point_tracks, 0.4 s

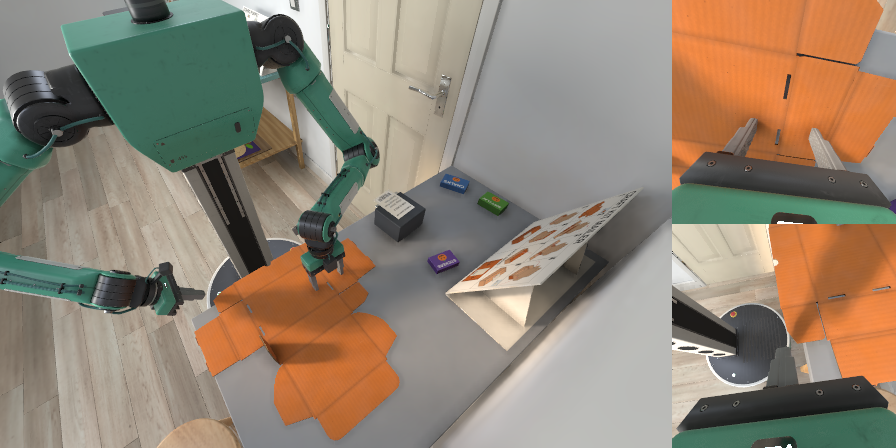R -381 198 846, 55 24 80, 58 58 -57, 0. L -23 156 877, 11 72 68, 81 -46 35, 77. Base. Camera 1557, -5 -66 -75
0: (154.3, 291.3, 0.750)
1: (197.2, 291.3, 0.852)
2: (199.5, 296.4, 0.840)
10: (320.8, 249.3, 0.795)
11: (340.4, 268.2, 0.894)
12: (312.9, 285.7, 0.860)
base: (0.000, 0.000, 0.000)

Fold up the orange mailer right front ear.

0: (163.3, 298.2, 0.772)
1: (204.0, 297.2, 0.874)
2: (206.5, 302.4, 0.862)
10: (321.4, 252.0, 0.806)
11: (340.2, 270.8, 0.905)
12: (313.0, 287.7, 0.871)
